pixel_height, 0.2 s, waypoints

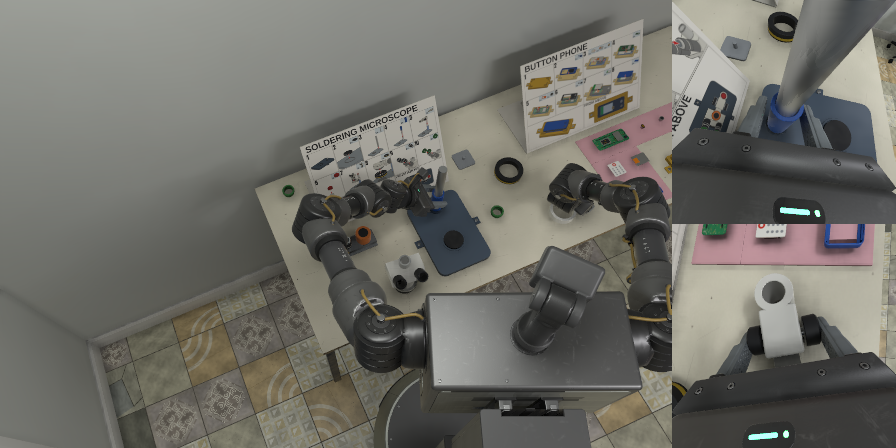R 644 1680 876, 47 79 40, 64 0 -77, 84. L 211 1614 856, 72 63 31, 39 0 -92, 47. Base. Camera 1704, -5 90 43, 100 6 0

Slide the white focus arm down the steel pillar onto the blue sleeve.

R575189083500501501486 L425195135500500501508 B500500500
